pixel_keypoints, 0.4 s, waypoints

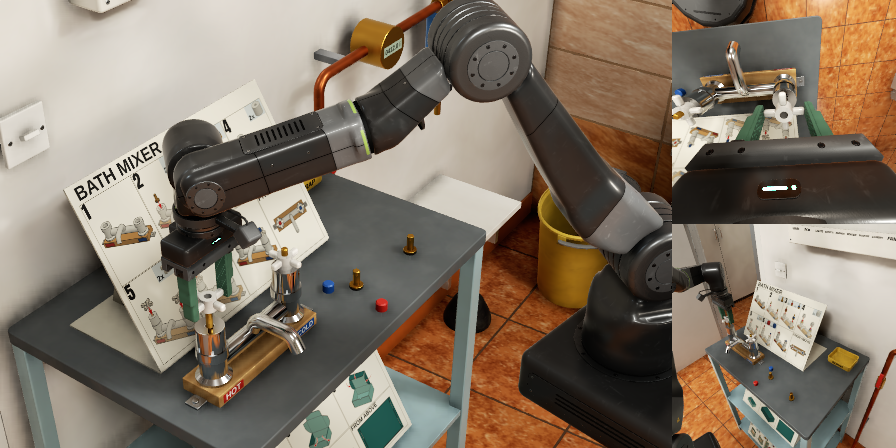R -173 102 1433, 0 83 56, -58 46 -67, 57. Base. Camera 1046, 0 -83 -56

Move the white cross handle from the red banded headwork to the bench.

R397437508417531505386567510 B500500500
